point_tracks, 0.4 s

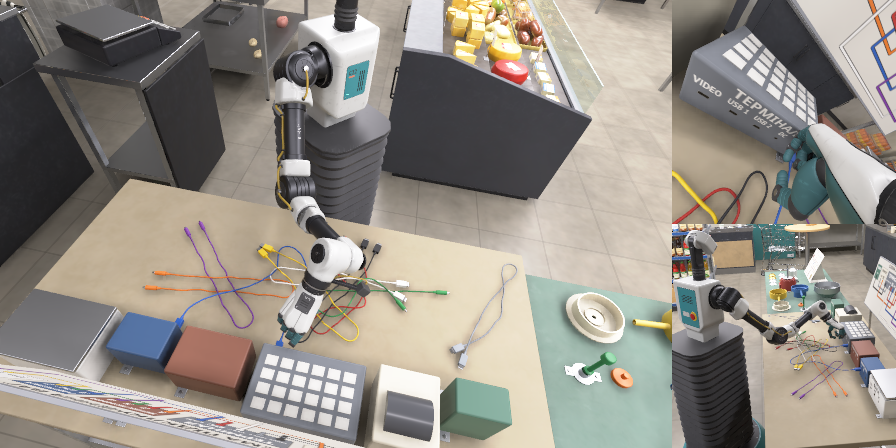R -91 261 884, -24 59 77, -41 65 -63, 5, tips 17 33 106, 18 62 108, 6 44 74, -10 40 66, -22 39 60. Base. Camera 910, 7 -65 -75
0: (306.4, 310.0, 0.792)
1: (299.9, 325.8, 0.892)
2: (295.0, 334.5, 0.876)
3: (0.017, 0.033, 0.106)
4: (0.018, 0.062, 0.108)
5: (0.006, 0.044, 0.074)
6: (-0.010, 0.040, 0.066)
7: (-0.022, 0.039, 0.060)
base: (0.000, 0.000, 0.000)

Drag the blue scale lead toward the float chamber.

0: (306.6, 323.1, 0.839)
1: (301.0, 336.2, 0.941)
2: (296.6, 344.7, 0.925)
3: (0.017, 0.033, 0.107)
5: (0.006, 0.044, 0.073)
7: (-0.021, 0.039, 0.060)
